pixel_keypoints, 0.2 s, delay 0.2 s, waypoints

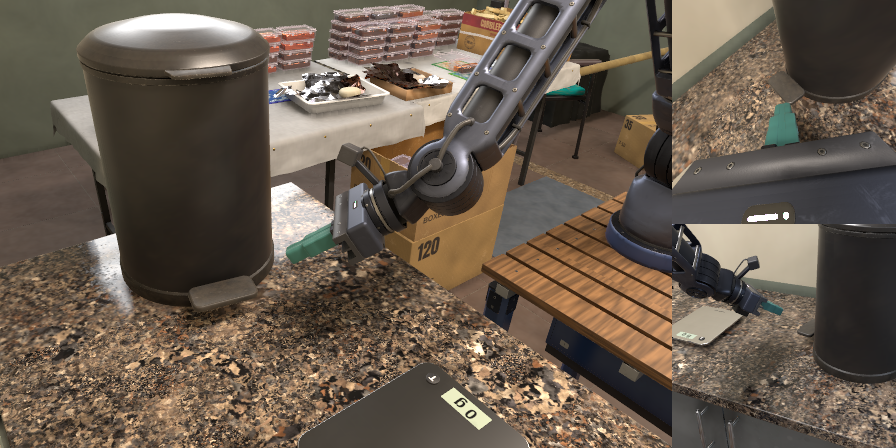R -53 39 737, -85 43 30, 4 -52 85, 0. Camera 537, 4 -85 -52

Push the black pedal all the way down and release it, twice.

R491496514
